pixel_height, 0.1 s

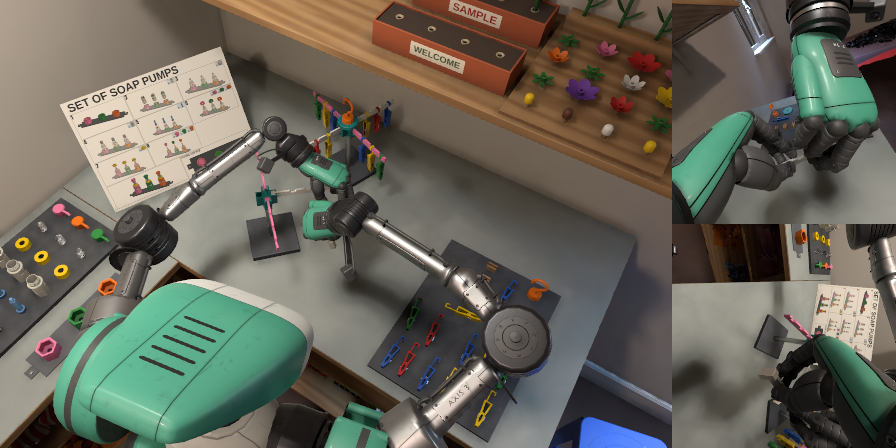R -11 962 661, 30 82 48, -95 26 16, 2, tips 16 38 125, 24 55 126, 7 54 126, -10 43 56, -22 42 51. L -2 954 703, 17 93 -33, -93 26 24, 0, tips 15 -39 124, 24 -54 126, 6 -53 125, -9 -41 57, -21 -40 52. Base. Camera 1181, 0 82 58, 100 0 0

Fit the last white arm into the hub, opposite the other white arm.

R332231220500500500502t500498500i500502499m501501499r500500500l500500500 L336213227500500500500t502483494i497511496m500505497r499499499l500499500 B500500500
